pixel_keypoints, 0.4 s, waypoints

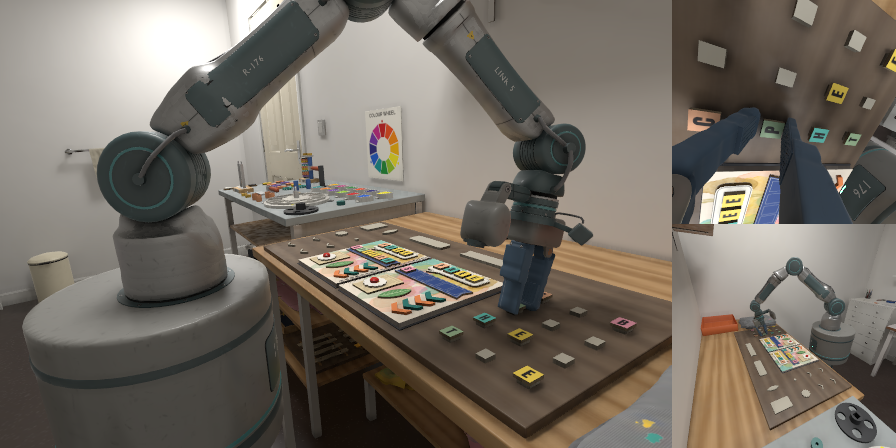R 282 128 612, -19 98 9, -86 -12 -50, 31. Camera 319, -7 -97 -23

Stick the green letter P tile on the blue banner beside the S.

R691509502682618497666617506
